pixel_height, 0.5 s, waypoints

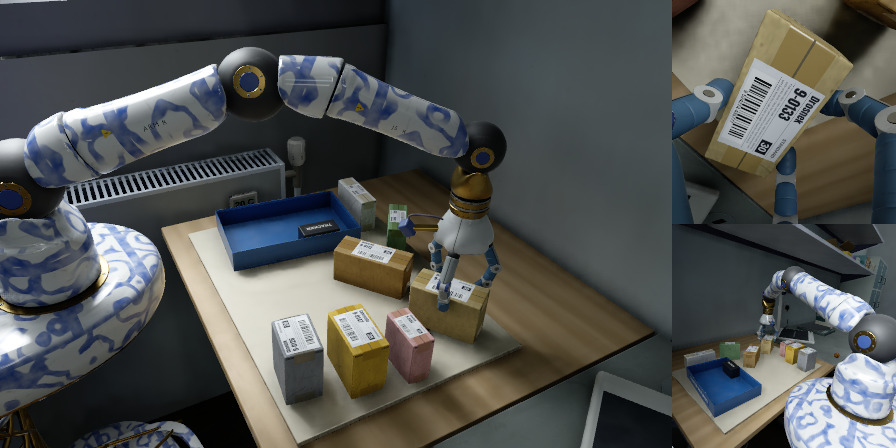R 208 551 689, 0 100 1, 51 -1 86, 64, tips 0 -49 147, 29 19 145, -30 20 145. Base. Camera 636, 1 53 85, 100 -2 0

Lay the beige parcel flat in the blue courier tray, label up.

R457247162500501500484t500514498i494492499m506491498 B500500500
